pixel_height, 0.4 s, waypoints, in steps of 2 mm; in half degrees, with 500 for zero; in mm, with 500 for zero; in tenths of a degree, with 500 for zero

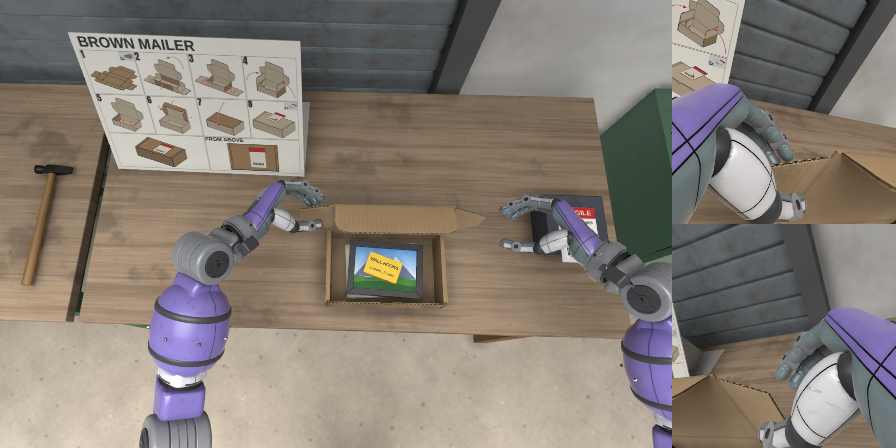R 292 724 221, -79 61 10, 12 -1 99, 40, tips 15 19 124, 21 74 125, 4 75 125, -13 75 122. L -35 756 261, 82 57 3, 4 -2 -100, 30, tips 15 -24 124, 21 -70 125, 4 -69 125, -13 -70 122. Base. Camera 1784, 0 95 30, 100 0 0

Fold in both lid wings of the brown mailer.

R503213527498499506499t500499500m500499500r500500500 L315209514500500500499t500500500i500500500m499499500r500500500 B500500500
